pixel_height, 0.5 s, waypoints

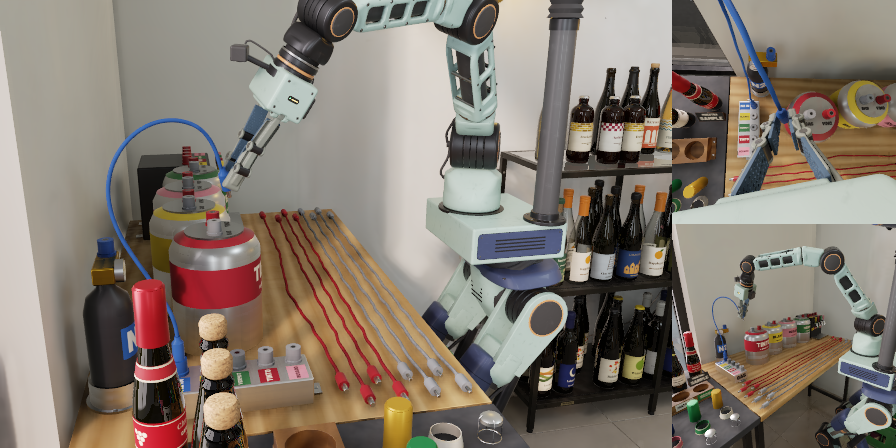R -159 216 974, -52 85 1, -40 -25 88, 16. Base. Camera 551, 0 29 96, 100 0 0

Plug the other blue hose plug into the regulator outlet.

R117188321465503510484 B500500500
